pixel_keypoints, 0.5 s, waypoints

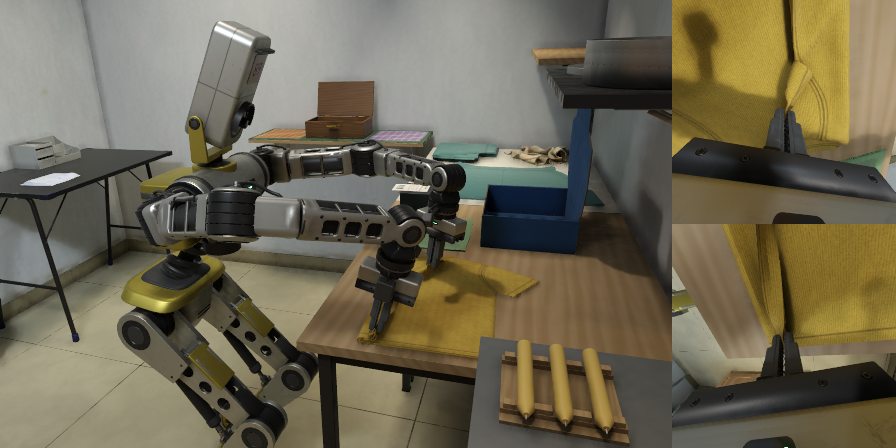R 78 189 980, -19 89 41, 93 30 -22, 4. L 231 90 1228, -9 92 38, -69 -33 65, 3. Base. Camera 1307, -4 -94 -34

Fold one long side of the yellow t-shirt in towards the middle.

R556568500536645500546650501 L605487500594555498599559502 B500500500
